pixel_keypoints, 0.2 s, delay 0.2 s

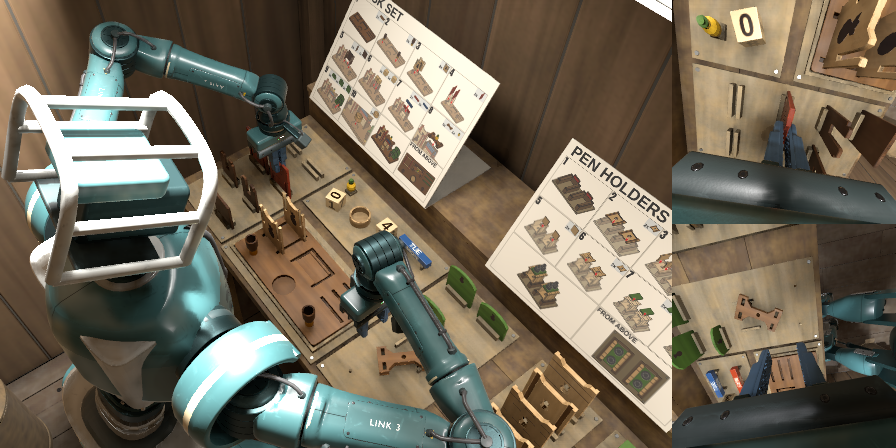R 63 172 1161, 0 60 80, -78 50 -37, 36. L -128 -132 1483, 1 60 80, -81 47 -34, 5. Base. Camera 1191, -1 -60 -80

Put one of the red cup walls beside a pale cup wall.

R538591500 L437326464436389468445385465 B500500500
